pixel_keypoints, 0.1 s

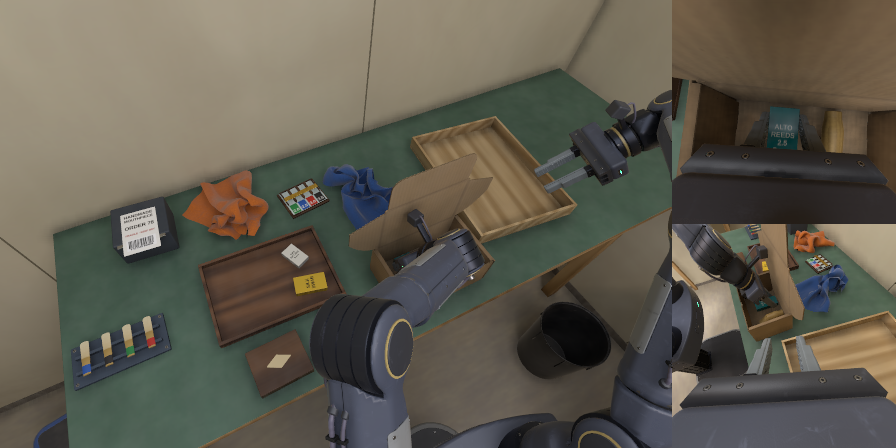R 424 -91 765, -77 45 45, -14 -81 57, 34. L 162 87 869, -22 16 96, 90 -36 26, 41. Base. Camera 778, 1 -58 -82

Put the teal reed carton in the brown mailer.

R773383500 L593549501582547502556564499 B500500500
